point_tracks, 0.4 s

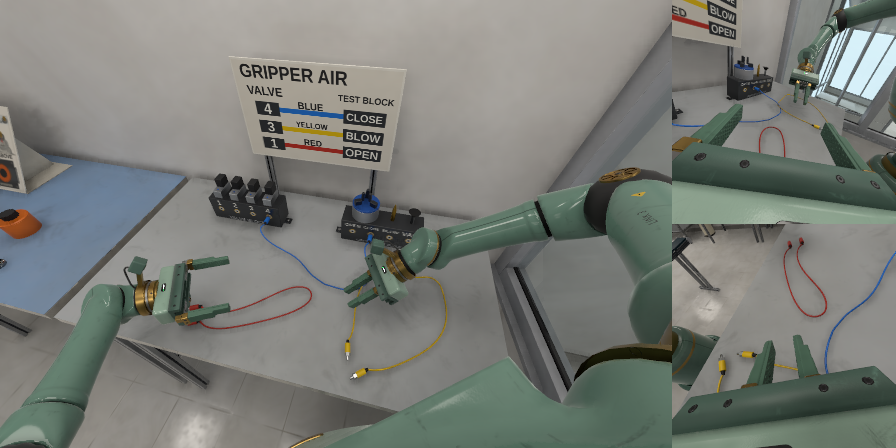R 37 168 626, -75 56 34, -23 -71 67, 27. L -241 127 576, 96 -15 24, 28 70 -66, 110. Base. Camera 654, 0 -69 -72
0: (393.7, 269.1, 0.585)
1: (353.8, 304.3, 0.610)
2: (348.3, 286.5, 0.641)
10: (159.9, 294.2, 0.547)
11: (222.4, 309.6, 0.533)
12: (222.4, 258.3, 0.619)
base: (0.000, 0.000, 0.000)

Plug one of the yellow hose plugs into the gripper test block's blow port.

0: (386.1, 270.1, 0.585)
1: (355.0, 315.6, 0.593)
2: (343.6, 299.0, 0.620)
10: (159.8, 294.2, 0.547)
11: (222.3, 309.6, 0.533)
12: (222.3, 258.3, 0.619)
